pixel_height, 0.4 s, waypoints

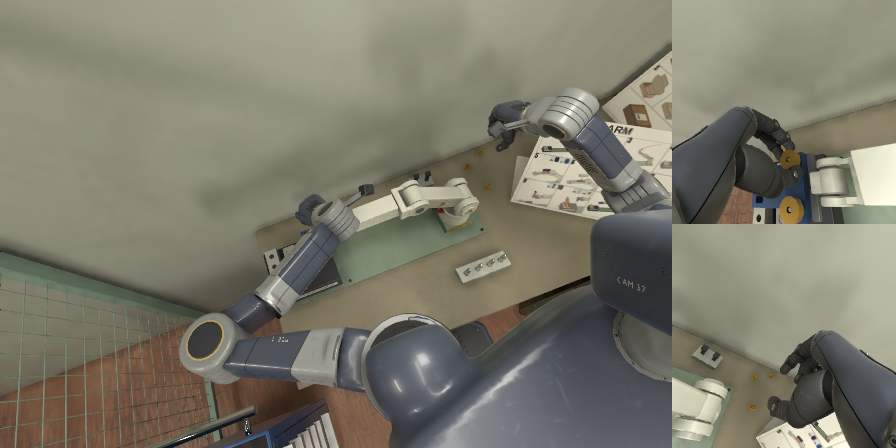R 306 701 510, 0 100 1, -18 -1 98, 19, tips 14 23 124, 15 71 126, 7 43 74, -9 40 66, -22 39 59. L -134 785 354, 0 100 0, 64 0 -76, 17, tips 20 -30 124, 24 -63 125, 6 -60 124, -10 -41 57, -22 -41 51. Base. Camera 1065, -12 91 40, 99 13 0

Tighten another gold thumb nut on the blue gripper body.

R495138364500500500499t500500500i500500500m499500500r500500500l500500499 L322219281500501500507t500504500i500495500m500496500r500501501l500500501 B500500500
